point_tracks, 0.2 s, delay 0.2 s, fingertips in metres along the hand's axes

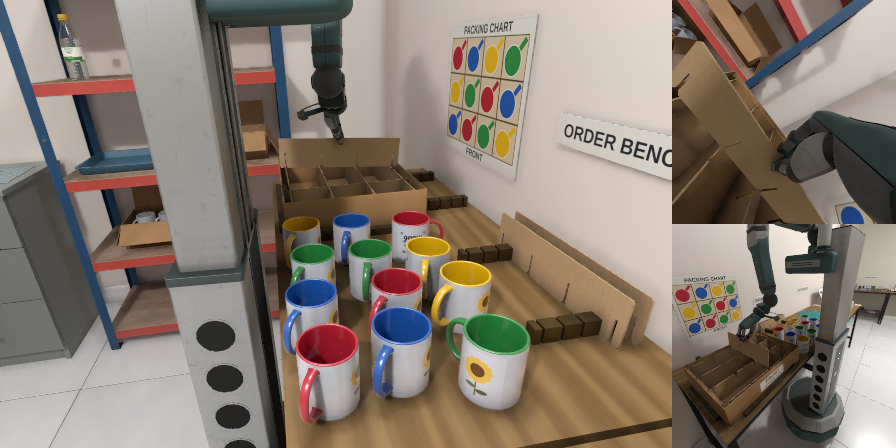R 10 -242 1146, 27 74 61, -12 -61 79, 0, tips 15 41 124, 21 52 125, 6 53 125. Base. Camera 442, -5 -91 -41
0: (326.5, 99.3, 1.073)
1: (338.8, 140.0, 1.138)
2: (337.9, 136.9, 1.154)
3 thumb: (0.015, 0.041, 0.124)
4 index: (0.021, 0.052, 0.125)
5 middle: (0.006, 0.053, 0.125)
base: (0.000, 0.000, 0.000)

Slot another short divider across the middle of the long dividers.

0: (327.9, 110.4, 1.081)
1: (339.7, 149.8, 1.149)
2: (338.9, 146.3, 1.165)
3 thumb: (0.021, 0.074, 0.106)
4 index: (0.019, 0.029, 0.113)
5 middle: (0.005, 0.041, 0.118)
